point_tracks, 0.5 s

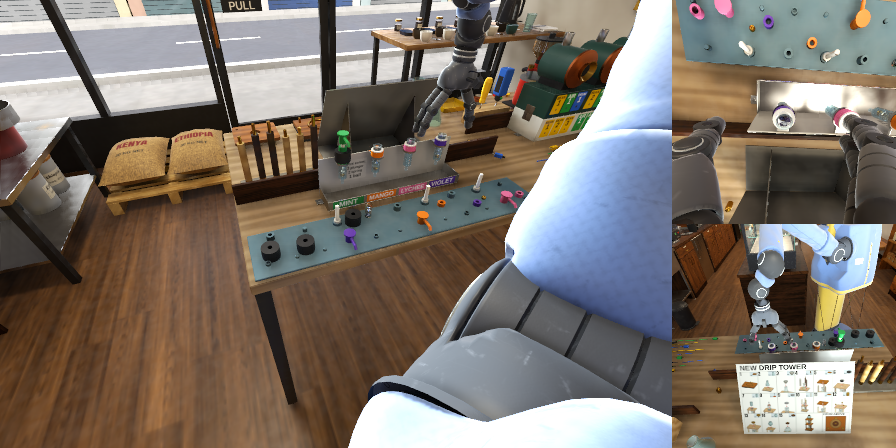R 332 -302 919, -4 76 65, -94 19 -28, 152, tips 0 -90 177, 15 89 178, -15 89 178. Base. Camera 1374, 0 -75 -66
0: (455.7, 82.3, 0.841)
1: (467.0, 121.4, 0.943)
2: (419.4, 126.9, 0.895)
3: (0.000, -0.090, 0.177)
4: (0.015, 0.089, 0.178)
5: (-0.015, 0.089, 0.178)
base: (0.000, 0.000, 0.000)

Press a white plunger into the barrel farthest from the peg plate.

0: (458.5, 79.9, 0.834)
1: (466.9, 119.9, 0.933)
2: (424.8, 124.7, 0.891)
3: (0.000, -0.078, 0.177)
4: (0.015, 0.075, 0.178)
5: (-0.015, 0.075, 0.178)
